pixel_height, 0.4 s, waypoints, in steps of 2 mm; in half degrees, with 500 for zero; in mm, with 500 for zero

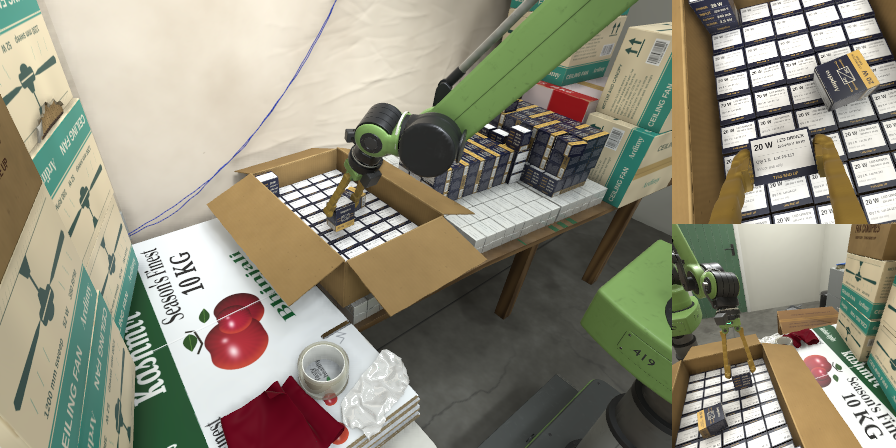R 21 527 789, -25 90 36, 83 0 57, 56. Camera 1359, 1 59 81, 100 -1 0

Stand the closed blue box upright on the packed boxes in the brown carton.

R341212405500500500496
